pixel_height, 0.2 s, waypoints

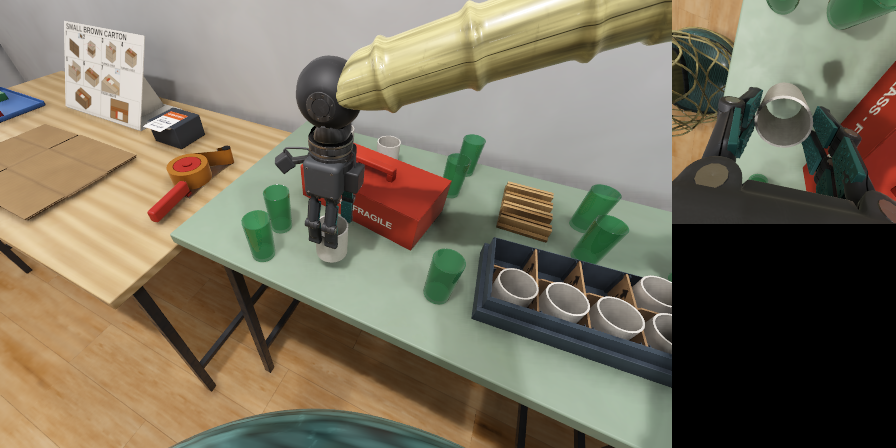R -8 398 402, 0 100 0, 39 0 92, 58. Base. Camera 498, 0 70 71, 100 0 0

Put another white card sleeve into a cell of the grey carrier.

R352214128500500500500 B500500500
